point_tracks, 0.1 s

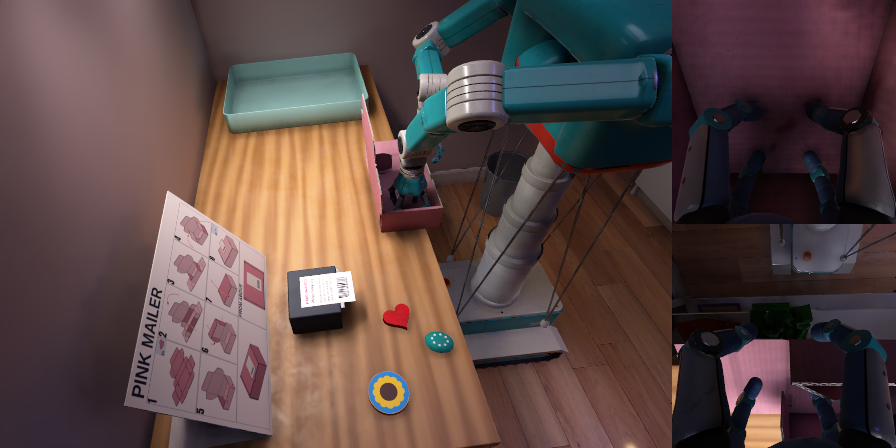R 254 -208 1154, 4 65 76, -65 60 -47, 69, tips 0 -41 123, 42 0 123, 0 41 123, -42 0 123. L 197 -46 1070, 6 67 74, 64 -60 49, 60, tips 0 36 123, 35 0 123, 0 -37 123, -37 0 123. Base. Camera 795, -6 -66 -75
0: (426.4, 118.2, 1.063)
1: (429.0, 145.3, 1.175)
2: (412.6, 160.7, 1.132)
3: (0.000, -0.041, 0.123)
4: (0.042, 0.000, 0.123)
5: (0.000, 0.041, 0.123)
6: (-0.042, 0.000, 0.123)
10: (410.5, 172.8, 0.981)
11: (414.5, 198.0, 1.089)
12: (398.5, 214.7, 1.050)
13: (0.000, 0.036, 0.123)
14: (0.035, 0.000, 0.123)
15: (0.000, -0.037, 0.123)
16: (-0.037, 0.000, 0.123)
base: (0.000, 0.000, 0.000)

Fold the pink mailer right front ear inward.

0: (430.5, 121.7, 1.051)
1: (433.0, 148.5, 1.164)
2: (416.3, 164.7, 1.120)
5: (0.000, 0.044, 0.123)
6: (-0.041, 0.000, 0.123)
10: (410.8, 177.0, 0.989)
11: (415.0, 201.6, 1.097)
12: (399.0, 218.5, 1.058)
13: (0.000, 0.037, 0.123)
14: (0.041, 0.000, 0.125)
15: (0.000, -0.037, 0.124)
16: (-0.035, 0.000, 0.125)
